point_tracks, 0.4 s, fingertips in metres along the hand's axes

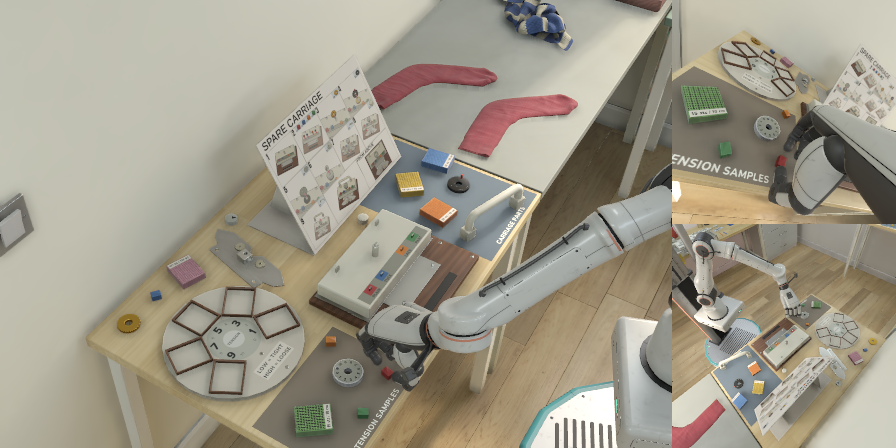R 100 285 1685, -3 71 71, -67 -54 50, 17, tips 24 40 155, 25 94 156, 9 61 106, -14 57 93, -30 56 85. Base. Camera 1391, 1 -72 -70
0: (391.7, 332.1, 1.600)
1: (393.5, 376.3, 1.676)
2: (380.2, 364.5, 1.694)
3 thumb: (0.024, 0.040, 0.155)
4 index: (0.025, 0.094, 0.156)
5 middle: (0.009, 0.061, 0.106)
6 ring: (-0.014, 0.057, 0.093)
7 little: (-0.030, 0.056, 0.085)
base: (0.000, 0.000, 0.000)

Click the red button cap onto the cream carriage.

0: (391.5, 335.7, 1.608)
1: (393.4, 379.6, 1.684)
2: (380.0, 367.7, 1.702)
3 thumb: (0.024, 0.039, 0.155)
5 middle: (0.009, 0.062, 0.106)
6 ring: (-0.014, 0.057, 0.094)
